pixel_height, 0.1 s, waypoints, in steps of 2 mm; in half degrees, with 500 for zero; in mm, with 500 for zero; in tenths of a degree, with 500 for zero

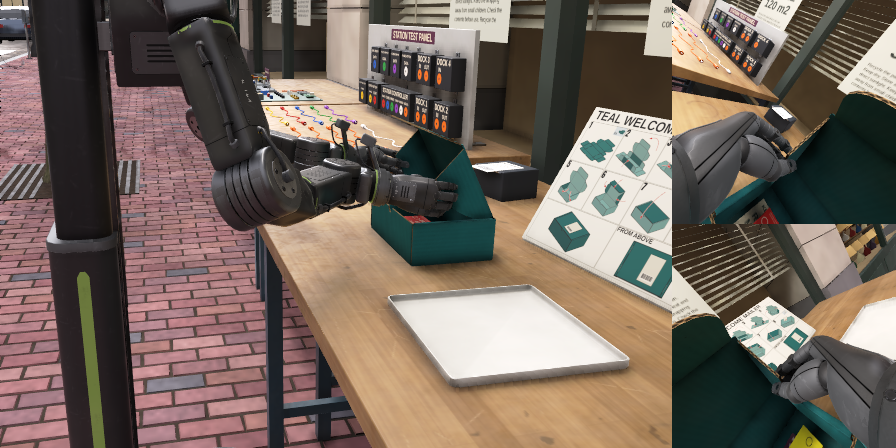R 203 298 1213, 72 21 66, 68 0 -73, 2, tips 12 33 105, 19 48 107, 4 48 106, -11 44 103, -23 44 92. L 147 295 1432, 95 21 -23, -23 1 -97, 2, tips 12 -32 104, 18 -47 105, 1 -46 106, -10 -42 101, -23 -43 91. Base. Camera 1236, 0 29 96, 100 -1 0

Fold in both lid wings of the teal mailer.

R446191467500491501498t502516495i497484494m500494497r500498499l500500500 L402164468499509501499t502484495i499508497m503512494r500501499l500500500 B500500500
